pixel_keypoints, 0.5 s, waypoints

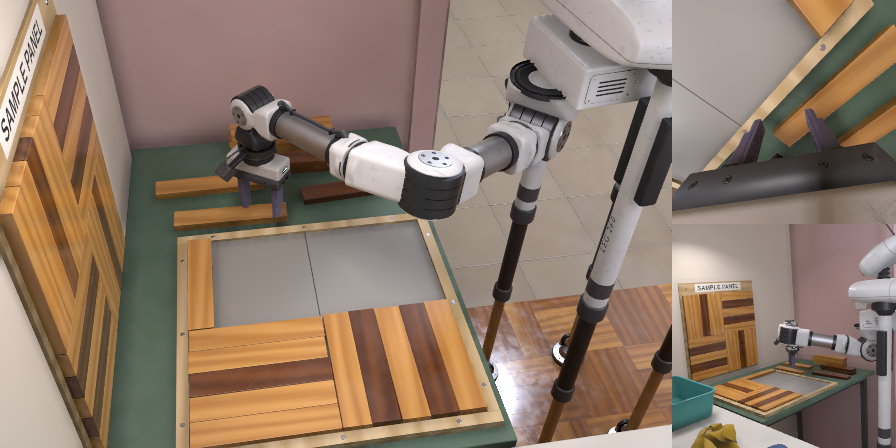R -146 -36 1412, -1 75 66, -91 -29 31, 57. Base. Camera 977, 0 -75 -67

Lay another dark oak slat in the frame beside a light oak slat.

R477334570488421558469393574 B500500500
